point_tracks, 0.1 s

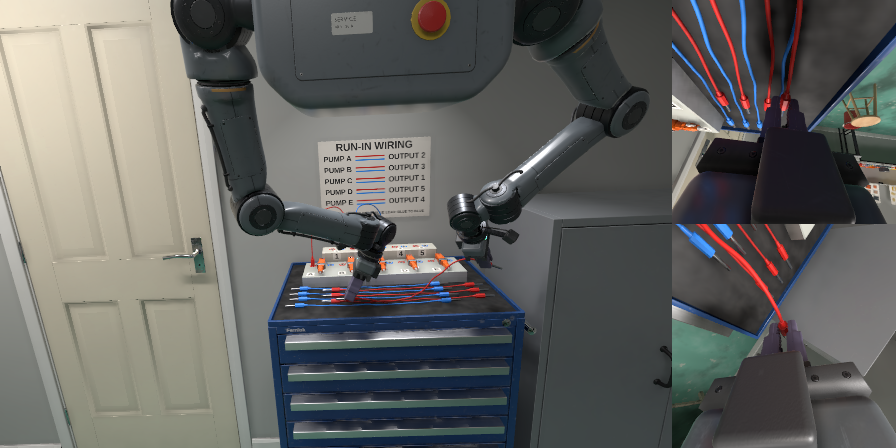R 400 98 906, 51 60 62, 34 -80 50, 13. L 41 202 969, -38 89 24, -6 24 -97, 13. Base. Camera 463, -5 -97 -23
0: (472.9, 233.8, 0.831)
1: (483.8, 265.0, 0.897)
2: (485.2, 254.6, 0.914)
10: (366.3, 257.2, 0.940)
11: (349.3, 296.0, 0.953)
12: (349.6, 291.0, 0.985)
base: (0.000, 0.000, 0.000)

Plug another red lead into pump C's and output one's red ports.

0: (471.6, 250.0, 0.843)
1: (482.8, 277.0, 0.913)
2: (483.4, 270.5, 0.923)
10: (358.3, 260.4, 0.926)
11: (341.3, 299.1, 0.944)
12: (341.4, 295.9, 0.963)
